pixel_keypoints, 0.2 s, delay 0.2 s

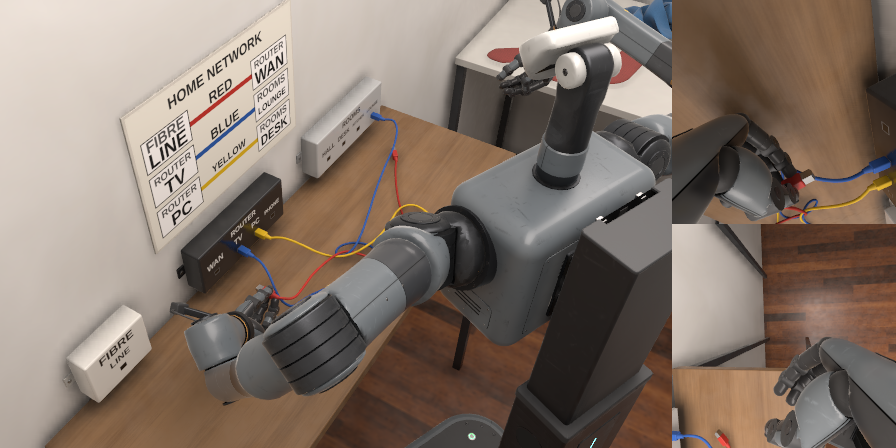R 383 -323 1602, -87 45 20, 40 42 82, 25, tips 17 26 123, 25 68 125, 6 67 124, -13 40 67. L -124 134 1286, 38 -61 69, -5 -76 -65, 6, tips 16 -36 124, 25 -59 125, 6 -58 124, -14 -43 56. Base. Camera 1077, 0 -71 -71

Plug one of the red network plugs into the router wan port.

R716247500665276498669296502t500500500i500500500m500500500r500500499 L386672510418596510419607507t504481494i499513495m500507497r500500500 B500500500
